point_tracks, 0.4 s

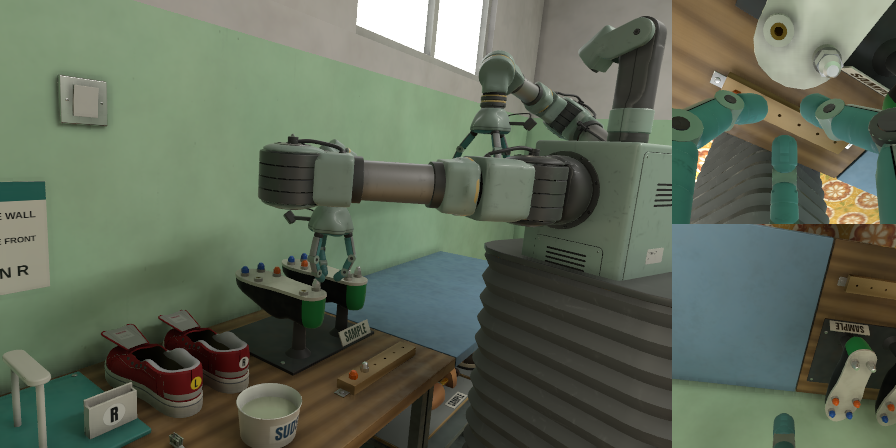R 369 -133 1123, -6 98 17, -86 4 -51, 142, tips 0 -82 147, 71 41 147, -71 41 147. L -18 106 974, -7 98 17, -38 -19 91, 25, tips 0 21 146, 18 -10 146, -18 -10 147. Base. Camera 483, 6 -98 -17
0: (490.1, 119.7, 1.103)
1: (506.3, 170.1, 1.165)
2: (460.7, 168.5, 1.082)
3: (0.000, -0.082, 0.147)
4: (0.071, 0.041, 0.147)
5: (-0.071, 0.041, 0.147)
10: (330.3, 217.4, 0.953)
11: (322.9, 269.5, 0.994)
12: (330.4, 275.6, 0.953)
13: (0.000, 0.021, 0.146)
14: (0.018, -0.010, 0.146)
15: (-0.018, -0.010, 0.147)
base: (0.000, 0.000, 0.000)

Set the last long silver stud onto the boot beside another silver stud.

0: (490.2, 119.7, 1.103)
1: (506.3, 170.1, 1.165)
2: (460.7, 168.4, 1.082)
10: (366.7, 259.3, 0.920)
11: (352.2, 313.9, 0.947)
12: (373.1, 317.4, 0.934)
14: (0.018, -0.011, 0.147)
